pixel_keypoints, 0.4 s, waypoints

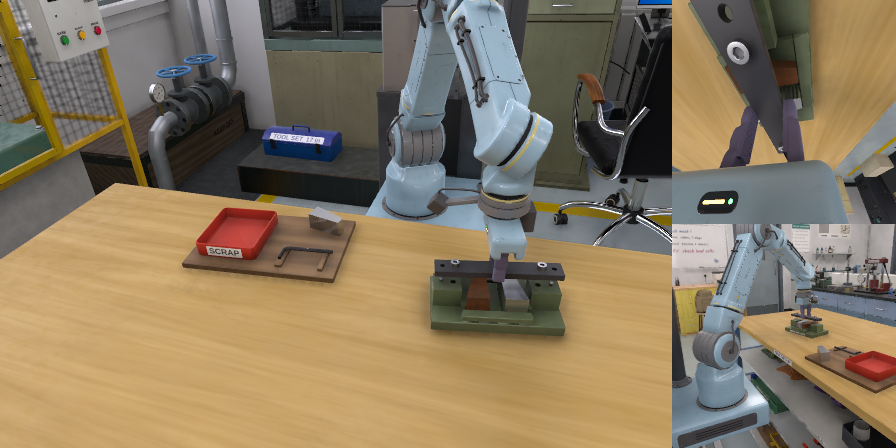R 241 53 751, 6 84 53, 14 -54 83, 29. Camera 549, -7 -84 -53

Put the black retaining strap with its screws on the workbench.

R694397602684502610682492576
